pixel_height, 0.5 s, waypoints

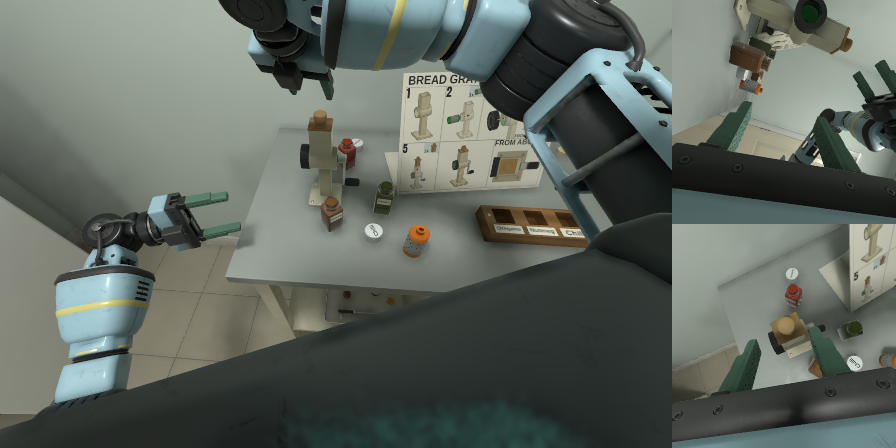R -45 217 468, 16 80 58, 96 1 -28, 58. L -219 400 330, 96 1 28, -3 -99 13, 72. Base. Camera 534, 0 80 60, 100 0 0

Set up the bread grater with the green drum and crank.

R303051380499500500513 L228212133500500500500 B500500500
